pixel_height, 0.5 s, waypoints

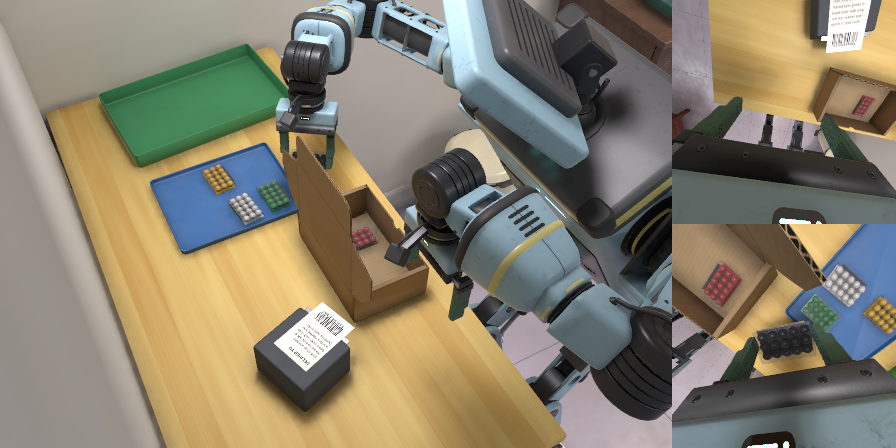R -67 968 1017, -3 98 -18, -99 0 13, 75. L 134 848 629, 0 100 0, -46 0 89, 110. Base. Camera 1086, -1 75 66, 100 1 0

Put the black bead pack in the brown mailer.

R363191126499457499491 L432281238 B500500500
